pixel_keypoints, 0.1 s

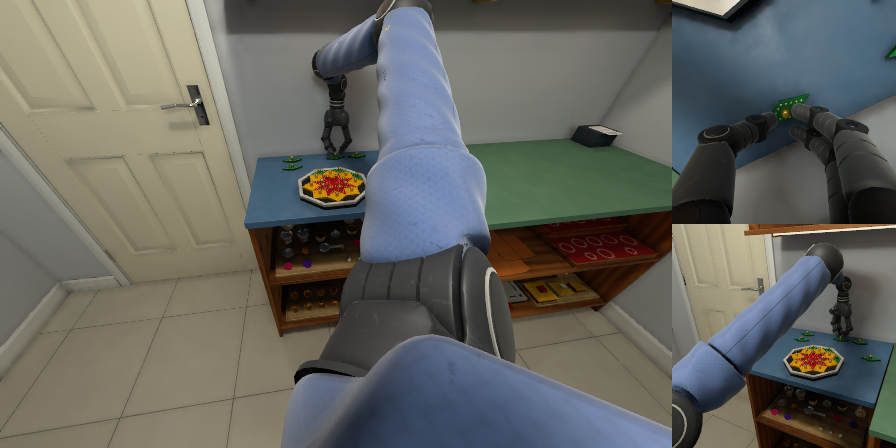R 3 -335 1115, -1 77 64, -91 -27 32, 17, tips 0 -20 177, 15 19 178, -15 19 178. Base. Head -64 39. Camera 1271, 0 -77 -63

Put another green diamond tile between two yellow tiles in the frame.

R500349506502391507497389503t500506500i500496500m500496500 B500500500
